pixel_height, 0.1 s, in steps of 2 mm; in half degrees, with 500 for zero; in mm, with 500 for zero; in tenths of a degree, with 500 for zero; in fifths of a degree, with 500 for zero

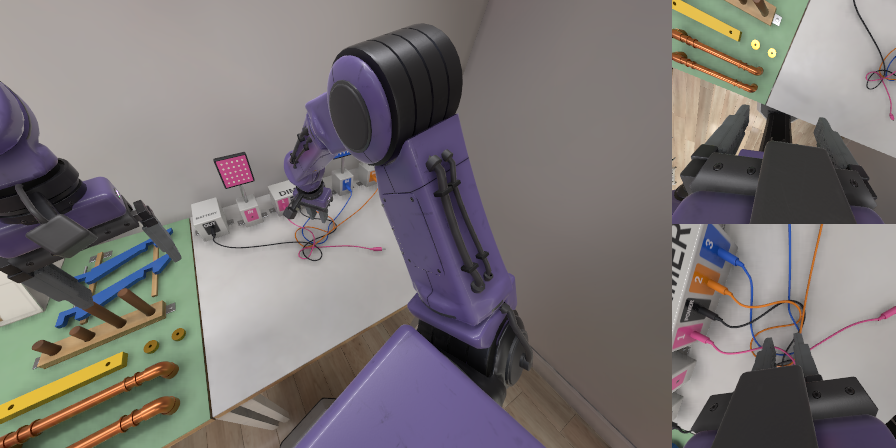R -53 476 501, 9 97 24, 92 1 -39, 28. L -280 263 167, 0 100 0, 74 0 67, 94. Base. Head -42 46. Camera 1380, 0 71 70, 100 0 0

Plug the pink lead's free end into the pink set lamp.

R340223450500550499500 L129270559500500500500 B500500500
